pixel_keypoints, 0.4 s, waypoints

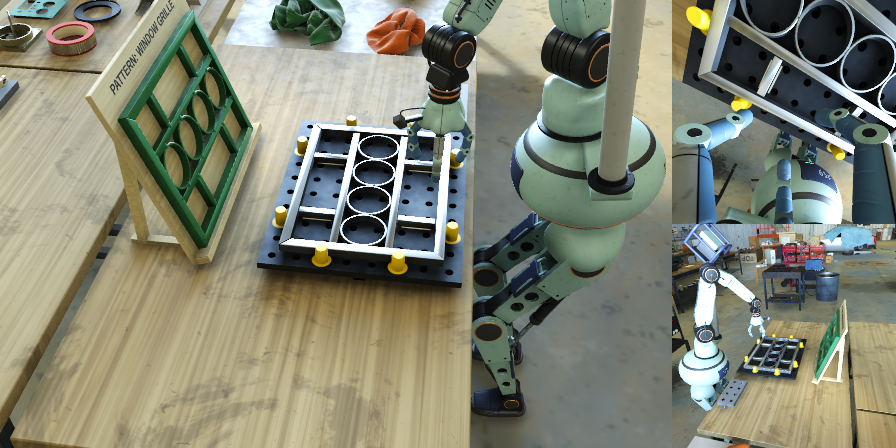R 203 -126 1536, 1 76 65, 16 -64 75, 80, tips 0 -48 147, 41 24 147, -41 24 147. Base. Camera 1098, -1 -75 -67

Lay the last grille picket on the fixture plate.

R617305501610405501612360503t500500500i500501500m500500500 B500500500
